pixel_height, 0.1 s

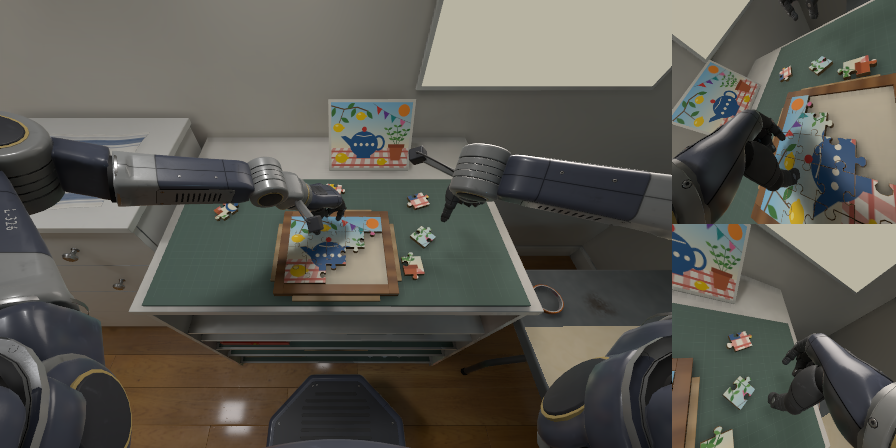R 260 470 387, 1 100 3, 59 -3 80, 32, tips 15 14 125, 15 79 125, 6 43 74, -10 40 66, -21 39 59. L -20 538 390, 1 100 1, -78 2 -62, 32, tips 15 -14 124, 15 -79 125, 6 -43 74, -10 -40 66, -21 -40 59. Base. Head 0 54. Camera 606, 0 81 59, 100 0 0

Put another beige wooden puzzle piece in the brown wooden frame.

R448206137499535499500t500500500i500500500m500500500r500500499l500500500 L308223068500465500501t500500500i500500500m500500500r500500500l500500500 B500500500
